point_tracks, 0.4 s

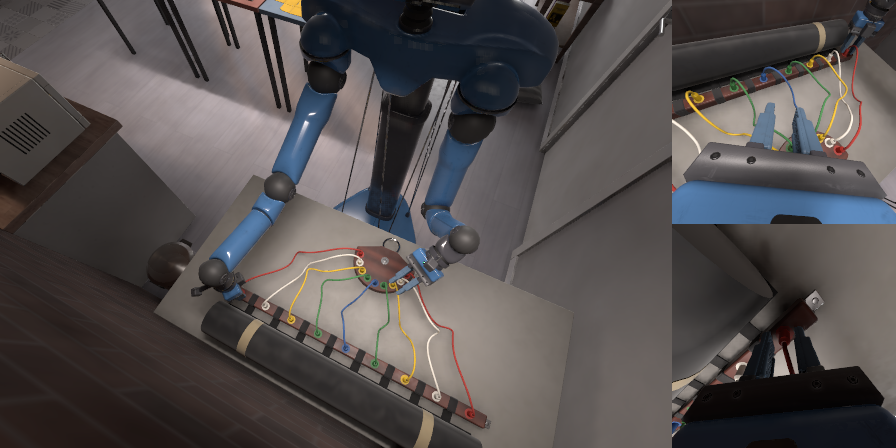R -328 229 1031, 2 43 90, -51 -77 38, 30. L 178 177 881, -71 61 36, -48 -79 38, 27. Base. Camera 1080, -1 -43 -90
0: (225.6, 281.7, 0.923)
1: (240.7, 297.2, 1.022)
2: (234.8, 284.4, 1.041)
10: (430.8, 260.9, 0.838)
11: (392.1, 277.5, 0.890)
12: (401.2, 291.6, 0.872)
base: (0.000, 0.000, 0.000)

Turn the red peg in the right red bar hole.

0: (225.3, 281.4, 0.919)
1: (235.5, 298.1, 1.017)
2: (239.3, 283.3, 1.038)
10: (430.8, 260.9, 0.838)
11: (392.1, 277.4, 0.890)
12: (401.3, 291.5, 0.872)
